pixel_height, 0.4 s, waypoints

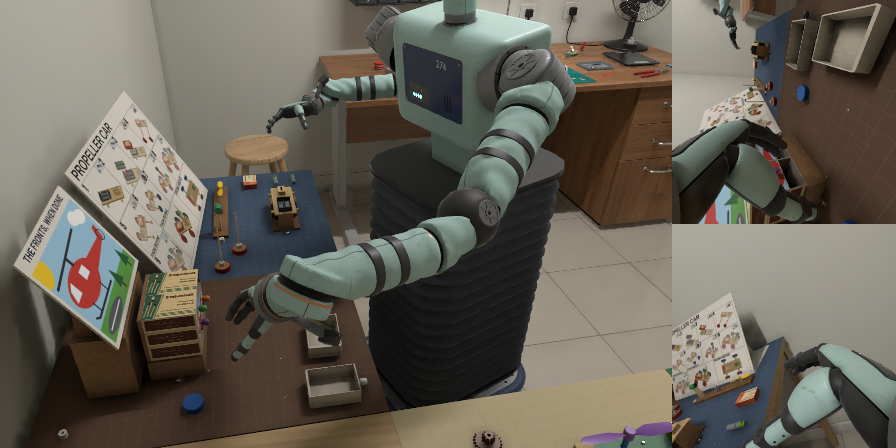R -138 546 1404, -8 30 -95, -99 5 10, 81, tips 13 -10 103, 18 89 104, 3 90 105. L -152 559 603, -60 79 -12, 17 -1 -98, 67, tips 13 0 104, 18 -79 105, 3 -79 105. Base. Camera 637, 0 52 85, 100 1 0

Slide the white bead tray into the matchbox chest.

R286126091 L343335099502502495503t500502500i500499500m500498500 B500500500
